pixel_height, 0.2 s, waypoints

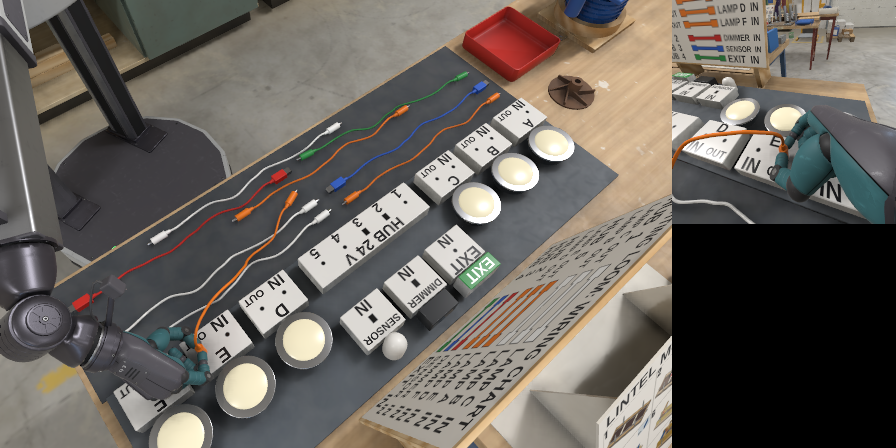R -193 720 184, 42 77 48, 63 13 -77, 0, tips 19 36 104, 19 57 102, 7 33 71, -8 29 64, -17 30 57. Base. Camera 769, 1 87 49, 100 -1 0

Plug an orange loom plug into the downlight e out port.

R203349048500500500500t501505497i501495497m500500500r500500499l501500500 B500500500
